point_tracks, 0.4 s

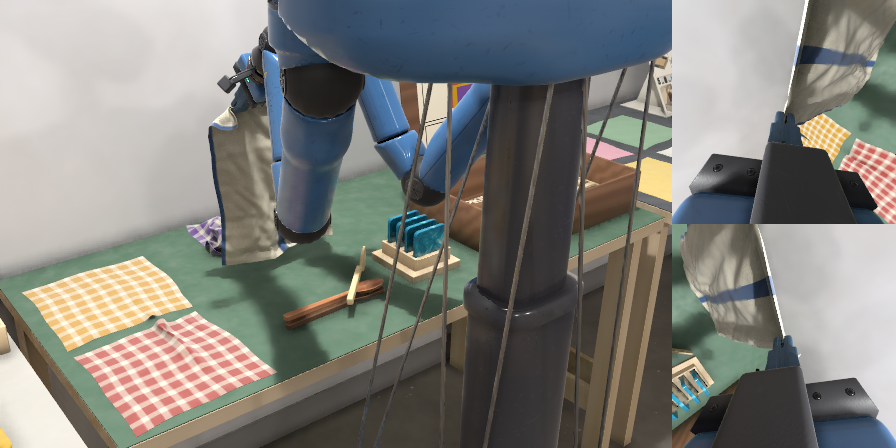R -64 -282 1744, -42 38 83, -41 -89 20, 2. L -193 -241 1660, -42 38 82, 41 89 -20, 3. Base. Camera 1678, -1 -91 -42
0: (328.2, 59.3, 1.645)
1: (307.1, 94.4, 1.742)
2: (302.9, 85.4, 1.747)
10: (260.0, 72.1, 1.562)
11: (241.6, 108.4, 1.658)
12: (237.3, 98.9, 1.663)
base: (0.000, 0.000, 0.000)

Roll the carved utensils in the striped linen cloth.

0: (314.9, 42.6, 1.668)
1: (293.7, 76.0, 1.767)
2: (289.6, 66.5, 1.770)
10: (246.6, 54.0, 1.584)
11: (228.0, 88.5, 1.682)
12: (223.9, 78.5, 1.686)
